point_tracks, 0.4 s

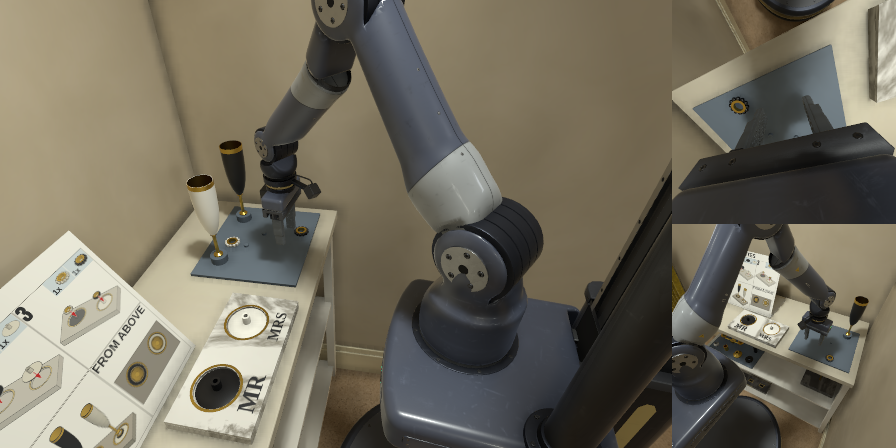R -116 16 912, 1 80 60, -27 58 -77, 54. Base. Camera 638, -2 -80 -60
0: (280.1, 185.6, 0.840)
1: (290.6, 221.0, 0.940)
2: (278.8, 239.9, 0.884)
base: (0.000, 0.000, 0.000)

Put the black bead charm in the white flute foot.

0: (295.1, 175.0, 0.916)
1: (303.4, 208.6, 1.016)
2: (293.3, 225.4, 0.960)
